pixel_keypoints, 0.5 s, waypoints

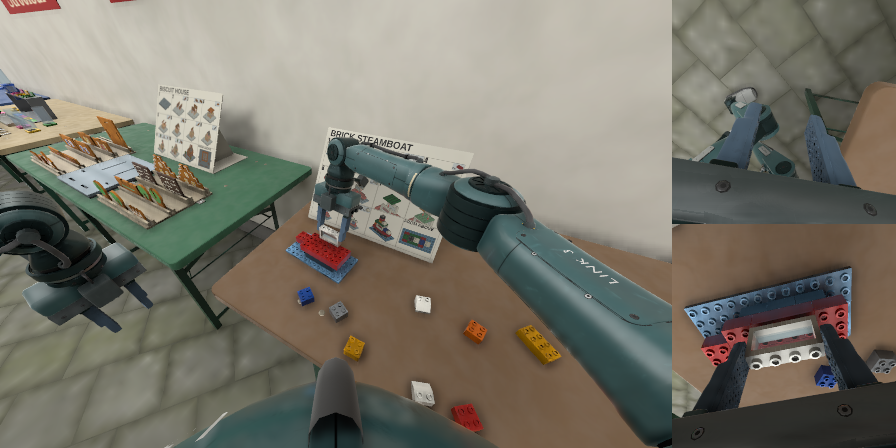R -13 19 603, -15 86 48, 80 39 -45, 63. L -366 157 397, 0 77 64, 52 -55 65, 41. Base. Head 0 40. Camera 1258, 0 -77 -64

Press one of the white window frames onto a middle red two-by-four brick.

R501448501483503498505519505 L245567499 B500500500
